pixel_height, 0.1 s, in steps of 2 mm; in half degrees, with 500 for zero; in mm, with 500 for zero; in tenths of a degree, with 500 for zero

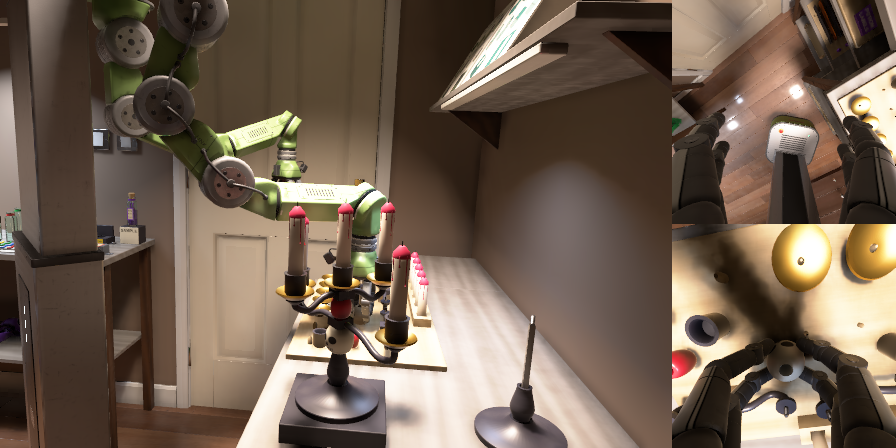R 71 379 1017, 0 100 0, 22 0 98, 23, tips 18 -18 147, 18 21 147, -18 22 147, -18 -18 147. L -152 205 1461, 0 100 0, 76 0 -65, 126, tips 18 74 147, 18 -74 147, -18 -74 147, -18 74 147. Base. Camera 1217, 1 17 99, 100 -4 0

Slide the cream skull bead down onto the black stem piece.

R359312419500500500484t500505497i500491497m500492497r500508497 L284206506 B500500500
